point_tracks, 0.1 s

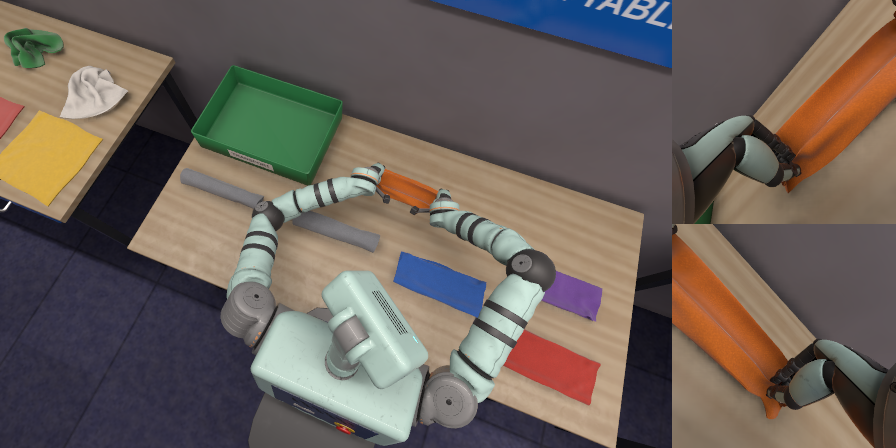R 323 -58 1198, 1 32 95, 41 -87 28, 0, tips 14 28 104, 18 40 105, 3 40 104. L 132 -141 1229, 2 31 95, -42 86 -28, 0, tips 13 -26 105, 17 -39 104, 5 -39 105. Base. Camera 1122, 0 -34 -94
0: (445.2, 190.1, 1.084)
1: (434.2, 207.6, 1.195)
2: (436.3, 202.3, 1.201)
3: (0.014, 0.028, 0.104)
4: (0.018, 0.040, 0.105)
5: (0.003, 0.040, 0.104)
10: (378.2, 163.6, 1.115)
11: (373.7, 183.0, 1.227)
12: (376.0, 177.9, 1.232)
13: (0.013, -0.026, 0.105)
14: (0.017, -0.039, 0.104)
15: (0.005, -0.039, 0.105)
base: (0.000, 0.000, 0.000)

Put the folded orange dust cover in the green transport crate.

0: (445.2, 189.9, 1.085)
1: (434.2, 207.7, 1.196)
2: (436.3, 202.3, 1.202)
3: (0.015, 0.049, 0.096)
4: (0.016, 0.026, 0.099)
5: (0.004, 0.036, 0.102)
10: (378.0, 163.5, 1.117)
11: (373.4, 182.9, 1.229)
12: (375.8, 177.9, 1.234)
13: (0.015, -0.048, 0.097)
14: (0.016, -0.027, 0.098)
15: (0.005, -0.033, 0.101)
